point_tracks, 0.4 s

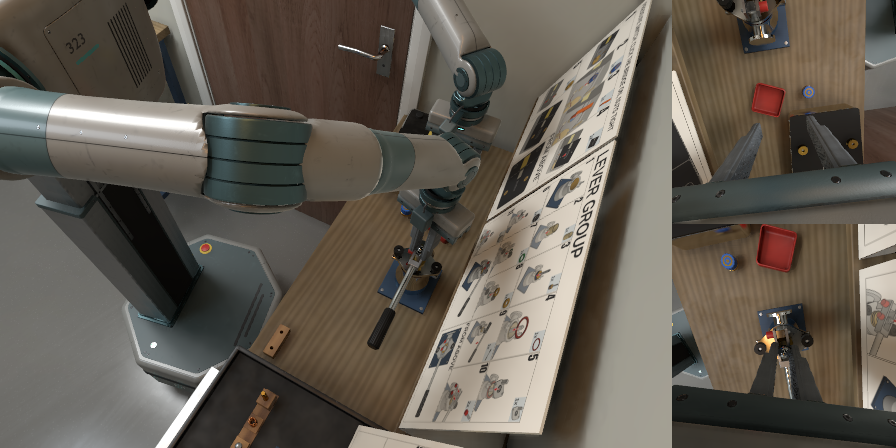R 170 50 876, -1 56 83, 68 61 -40, 18. L 246 -114 966, 0 56 83, -88 -39 27, 70. Base. Camera 903, 0 -56 -83
0: (431.5, 213.5, 0.776)
1: (413.0, 242.0, 0.883)
2: (427.4, 254.0, 0.868)
10: (459.2, 131.6, 0.866)
11: (427.4, 164.3, 0.978)
12: (466.0, 179.0, 0.954)
base: (0.000, 0.000, 0.000)

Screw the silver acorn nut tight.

0: (431.4, 213.5, 0.775)
1: (410.5, 239.7, 0.885)
2: (430.6, 256.5, 0.864)
10: (459.2, 131.6, 0.866)
11: (427.3, 164.2, 0.978)
12: (465.9, 178.9, 0.954)
